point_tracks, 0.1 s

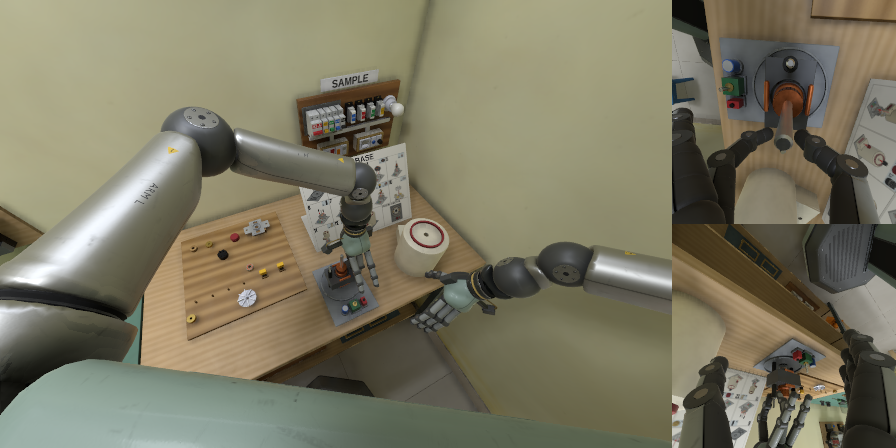R 244 201 636, -44 42 79, -36 72 -59, 126, tips 0 -75 145, 23 74 147, 0 74 147, -23 74 146. L 51 114 719, 2 68 74, -41 -67 62, 23, tips 0 21 144, 23 -98 133, 0 -20 146, -23 -99 132. Base. Head 7 51. Camera 1569, 0 -63 -78
0: (464.2, 288.2, 0.541)
1: (428.7, 274.3, 0.679)
2: (421.4, 323.6, 0.593)
3: (0.000, -0.075, 0.145)
4: (0.023, 0.074, 0.147)
5: (0.000, 0.074, 0.147)
6: (-0.023, 0.074, 0.146)
10: (353.2, 235.2, 0.630)
11: (348.5, 254.9, 0.732)
12: (355.0, 265.7, 0.705)
13: (0.000, 0.021, 0.144)
14: (0.023, -0.098, 0.133)
15: (0.000, -0.020, 0.146)
16: (-0.023, -0.099, 0.132)
base: (0.000, 0.000, 0.000)
head: (0.115, 0.890)

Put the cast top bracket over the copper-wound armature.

0: (464.2, 288.3, 0.541)
1: (428.7, 274.3, 0.679)
2: (421.4, 323.7, 0.593)
3: (0.000, -0.076, 0.145)
5: (0.000, 0.074, 0.146)
10: (353.9, 227.5, 0.604)
11: (348.9, 249.0, 0.706)
12: (355.6, 260.1, 0.679)
13: (0.000, 0.022, 0.145)
14: (0.023, -0.102, 0.130)
15: (0.000, -0.019, 0.146)
16: (-0.023, -0.102, 0.130)
